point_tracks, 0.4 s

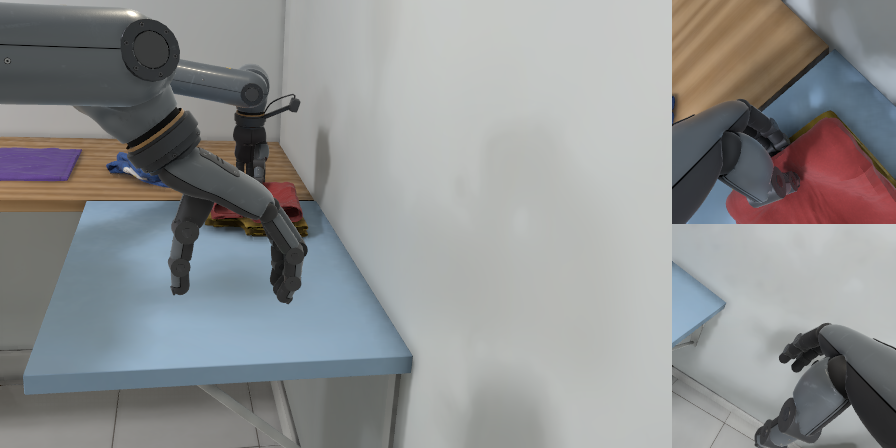R -100 52 680, -7 95 32, 97 -1 23, 78, tips 17 0 124, 28 94 125, 6 94 125, -17 94 121. L -165 -71 1497, 4 97 -23, 18 -24 -95, 17, tips 17 -31 123, 25 -64 124, 6 -64 124, -14 -65 121. Base. Camera 478, 7 -94 -32
0: (233.2, 154.7, 0.642)
1: (178.2, 278.4, 0.669)
2: (281.0, 276.1, 0.691)
3: (0.017, 0.000, 0.124)
4: (0.028, 0.094, 0.125)
5: (0.006, 0.094, 0.125)
6: (-0.017, 0.094, 0.121)
10: (255.4, 135.3, 1.525)
11: (257.1, 186.6, 1.479)
12: (255.8, 191.5, 1.514)
13: (0.017, -0.031, 0.123)
14: (0.025, -0.064, 0.124)
15: (0.006, -0.064, 0.124)
16: (-0.014, -0.065, 0.121)
base: (0.000, 0.000, 0.000)

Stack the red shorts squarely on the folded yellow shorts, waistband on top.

0: (233.1, 154.8, 0.642)
1: (178.1, 278.4, 0.669)
2: (280.7, 276.1, 0.691)
10: (255.5, 133.2, 1.524)
11: (257.6, 183.7, 1.473)
12: (255.7, 190.5, 1.522)
13: (0.017, -0.023, 0.123)
14: (0.026, -0.071, 0.125)
15: (0.006, -0.071, 0.125)
16: (-0.015, -0.071, 0.121)
